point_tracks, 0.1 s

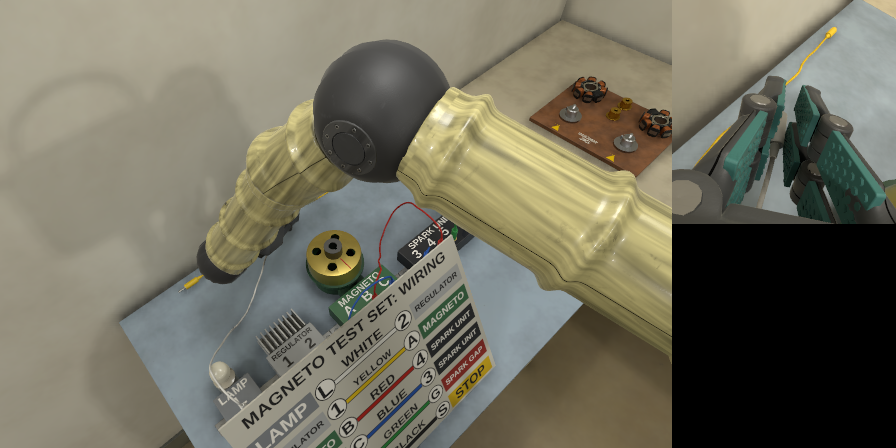R -100 -29 969, 40 -38 83, 91 30 -30, 11. Camera 1626, -7 -59 -81
0: (257.4, 231.9, 0.869)
1: (281.8, 207.4, 0.974)
2: (294.6, 211.7, 0.965)

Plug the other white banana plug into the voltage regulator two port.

0: (254.2, 216.0, 0.819)
1: (282.7, 205.0, 0.931)
2: (291.2, 207.9, 0.924)
